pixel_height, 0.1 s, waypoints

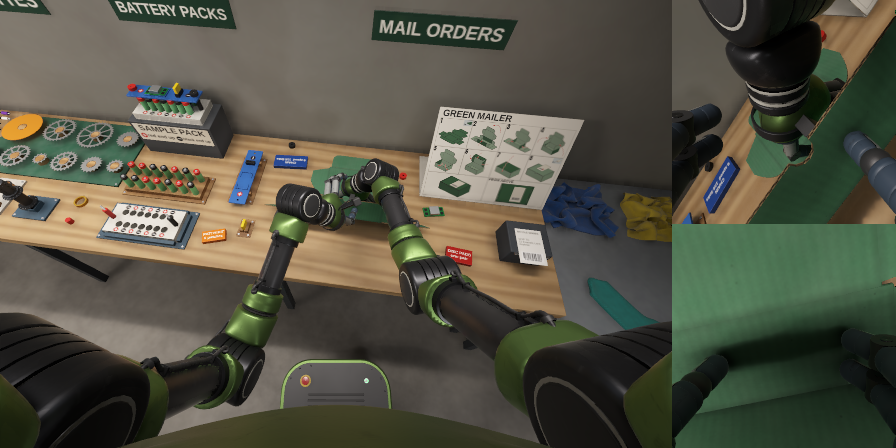R 66 857 564, 6 99 12, 96 -2 -28, 77, tips 0 -48 146, 12 47 147, -12 46 147. L 31 684 484, 36 50 78, 39 68 -62, 84, tips 0 51 145, 12 -50 147, -12 -50 147. Base. Head 0 60. Camera 878, 0 87 50, 100 0 0

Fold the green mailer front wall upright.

R354207011500500499505t500495499i500500500m500502501 L346223151507509515499t500498500i500500500m500500500 B500500500 E503499
